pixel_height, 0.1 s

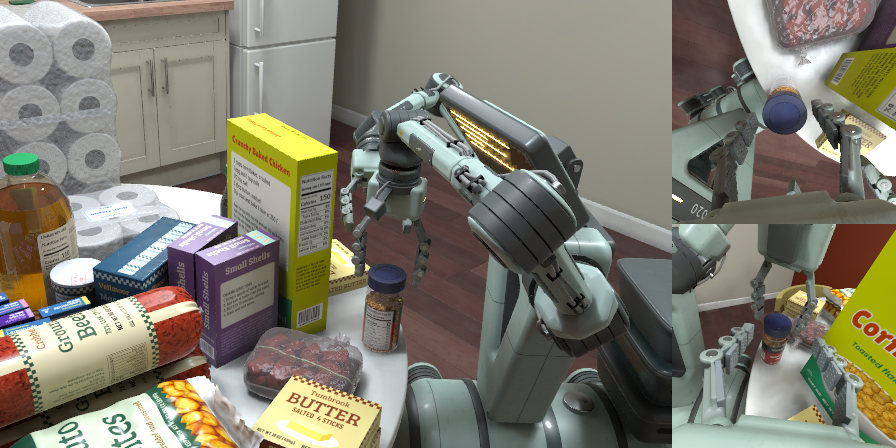R 104 517 1026, 3 36 -93, -100 1 -3, 86. L 119 556 934, 0 100 0, -96 0 28, 80. Camera 700, 3 45 89, 100 -6 0

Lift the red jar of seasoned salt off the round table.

R377222183 L387271143500500500472
